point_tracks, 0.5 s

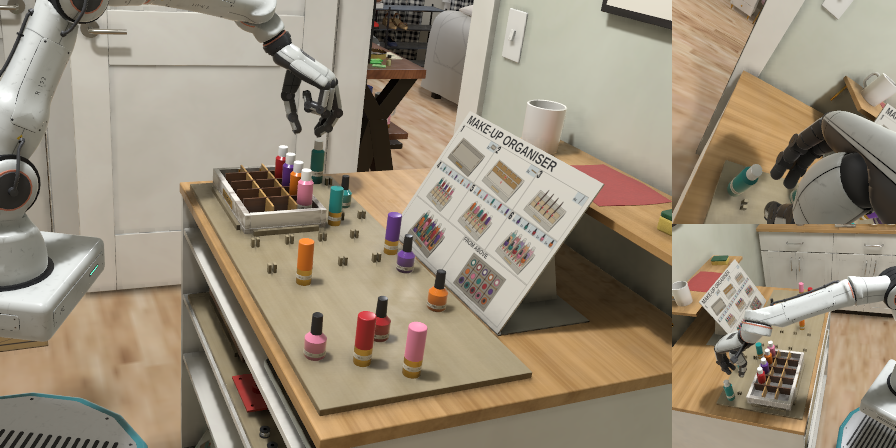R -64 -223 1757, -9 92 39, 99 5 11, 28, tips 21 42 176, 34 91 178, 9 91 178, -14 58 91, -31 56 82. Camera 668, 8 -91 -40
0: (311.1, 73.2, 1.710)
1: (296.8, 124.7, 1.755)
2: (317.5, 126.0, 1.760)
3: (0.021, 0.042, 0.176)
4: (0.034, 0.091, 0.178)
5: (0.009, 0.091, 0.178)
6: (-0.014, 0.058, 0.091)
7: (-0.031, 0.056, 0.082)

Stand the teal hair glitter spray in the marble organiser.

0: (322.6, 78.5, 1.750)
1: (308.5, 128.6, 1.795)
2: (328.6, 129.6, 1.801)
6: (-0.014, 0.057, 0.093)
7: (-0.030, 0.055, 0.084)
